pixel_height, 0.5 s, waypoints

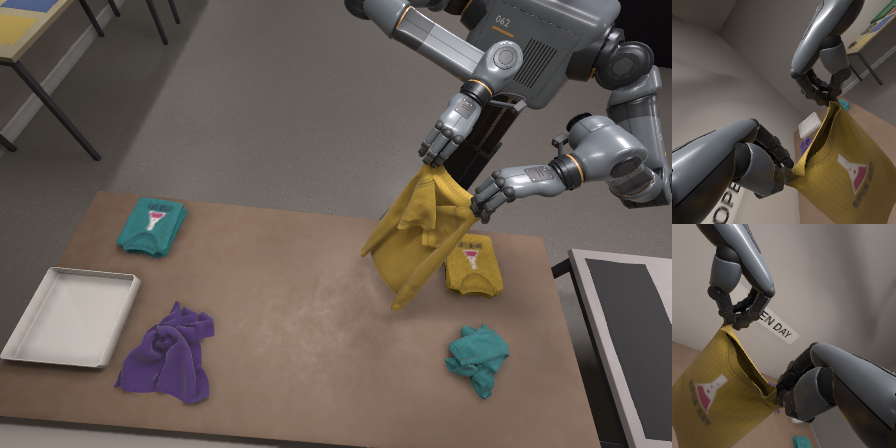R 260 523 471, -30 94 -18, -53 -32 -78, 0, tips 16 47 120, 24 53 123, 6 58 125, -13 51 121. L 339 522 346, -32 93 -17, 94 33 6, 0, tips 17 -44 122, 24 -58 125, 6 -56 124, -13 -50 121. Base. Camera 1085, 6 87 49, 100 -7 0

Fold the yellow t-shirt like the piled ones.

R430163557501500499500t504517492i499488495m500490496r500500500 L477211558501500499500t503479490i498519492m500507497r500500500 B484500525
